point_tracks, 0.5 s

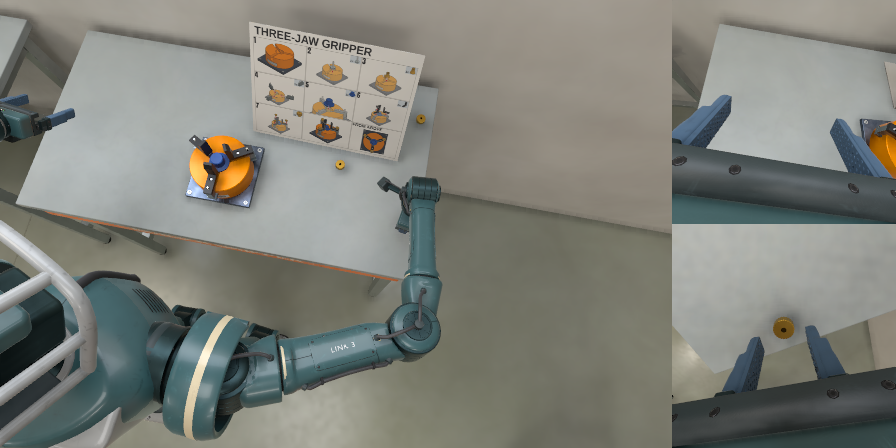R 182 -10 1062, 1 27 96, 36 -90 25, 47. L -666 -269 947, 24 -51 83, 95 30 -9, 110. Base. Camera 1079, -1 -26 -97
0: (413.9, 204.3, 0.946)
1: (401.5, 230.7, 1.053)
2: (409.9, 207.3, 1.070)
10: (-3.2, 121.6, 0.848)
11: (70.0, 113.5, 0.941)
12: (19.6, 98.1, 0.953)
base: (0.000, 0.000, 0.000)

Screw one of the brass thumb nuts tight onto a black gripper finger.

0: (411.4, 209.3, 0.979)
1: (399.7, 234.4, 1.087)
2: (407.8, 211.7, 1.103)
10: (-3.2, 121.6, 0.848)
11: (70.0, 113.5, 0.941)
12: (19.7, 98.1, 0.953)
